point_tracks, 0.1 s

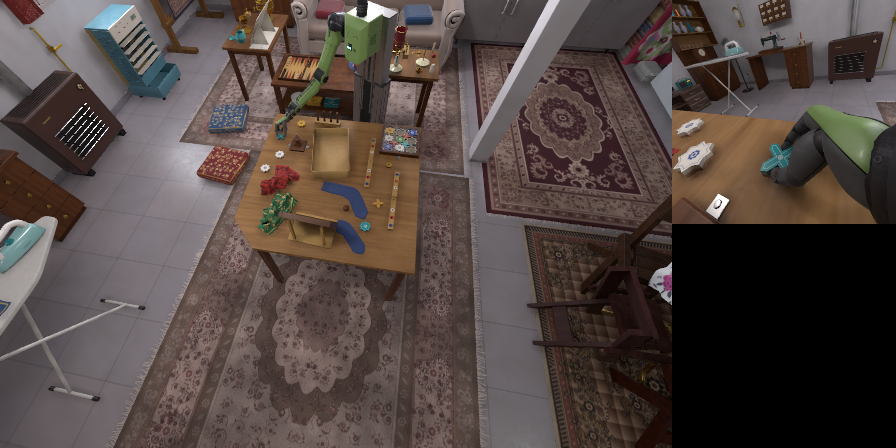R -404 -650 2056, -2 96 27, -100 -4 6, 18, tips 15 23 124, 15 68 126, 6 43 74, -10 40 66. Base. Camera 1482, -3 -49 -87
0: (279.4, 117.0, 2.023)
1: (282.5, 134.5, 2.055)
2: (277.4, 134.3, 2.057)
3: (0.015, 0.023, 0.124)
4: (0.015, 0.068, 0.126)
5: (0.006, 0.043, 0.074)
6: (-0.010, 0.040, 0.066)
base: (0.000, 0.000, 0.000)

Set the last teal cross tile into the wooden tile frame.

0: (279.5, 117.0, 2.023)
1: (281.4, 134.4, 2.055)
2: (278.5, 134.4, 2.056)
3: (0.016, 0.028, 0.123)
4: (0.016, 0.062, 0.125)
5: (0.006, 0.043, 0.073)
6: (-0.010, 0.040, 0.065)
